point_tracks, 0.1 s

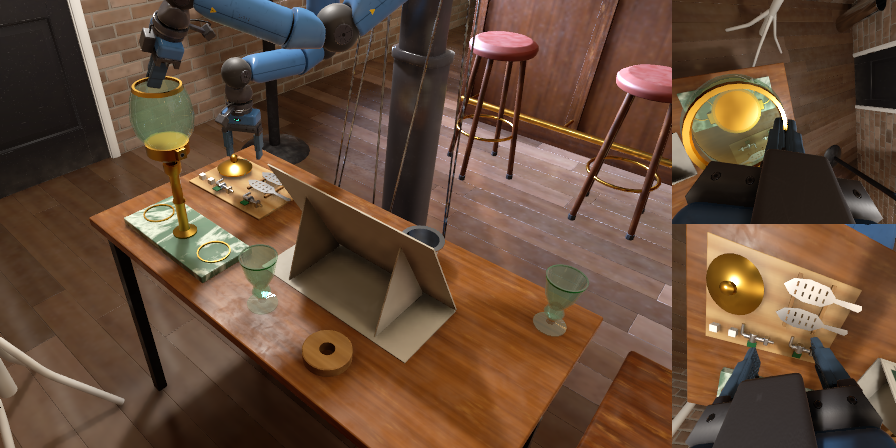R -253 -199 1411, -1 80 59, 98 13 -15, 74. L -395 -312 1106, -47 59 66, -37 -81 46, 6. Base. Camera 1551, 2 -80 -59
0: (239.4, 110.5, 1.340)
1: (227.5, 149.3, 1.418)
2: (259.8, 152.9, 1.404)
10: (166.9, 32.9, 1.026)
11: (151.7, 74.9, 1.112)
12: (154.2, 83.0, 1.100)
base: (0.000, 0.000, 0.000)

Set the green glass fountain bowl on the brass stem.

0: (239.9, 110.2, 1.341)
1: (227.9, 149.0, 1.419)
2: (260.1, 152.6, 1.405)
10: (167.8, 33.5, 1.028)
11: (152.5, 76.4, 1.111)
12: (154.4, 82.7, 1.102)
